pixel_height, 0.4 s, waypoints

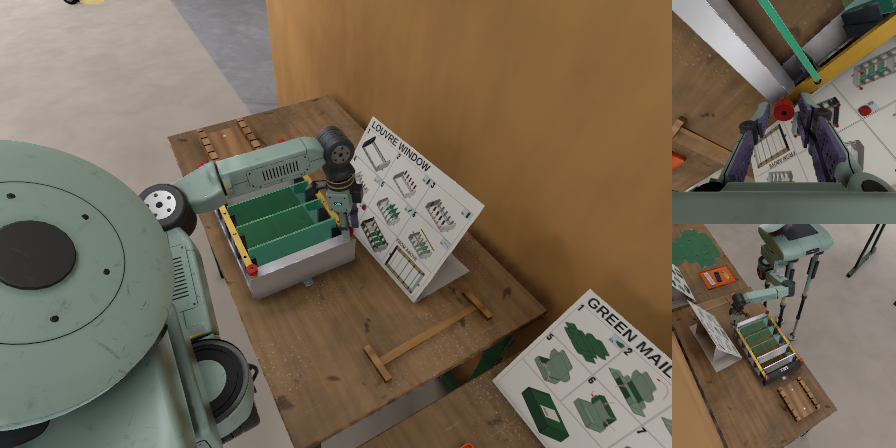R 32 751 703, 14 99 -3, 22 0 97, 36. Base. Camera 871, 0 72 69, 100 0 0

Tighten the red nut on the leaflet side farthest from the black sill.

R348228117503500515500 B500500500
